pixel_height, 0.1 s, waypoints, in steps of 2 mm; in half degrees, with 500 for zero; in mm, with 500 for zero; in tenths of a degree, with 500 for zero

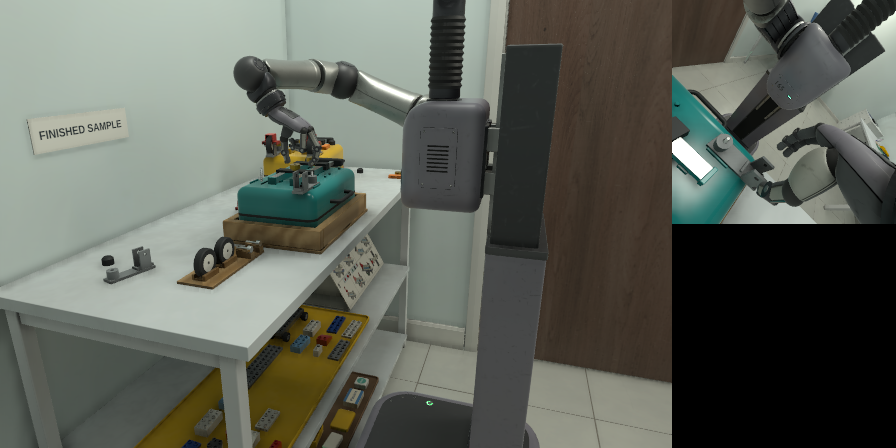R -80 193 1043, 0 100 5, 93 2 -36, 45, tips 13 10 105, 20 68 106, 5 68 105, -9 34 55. Base. Camera 1153, 0 31 95, 100 1 0

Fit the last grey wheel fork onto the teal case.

R299157481500500500500t500500500i500500500m500500500r500500499 B500501500
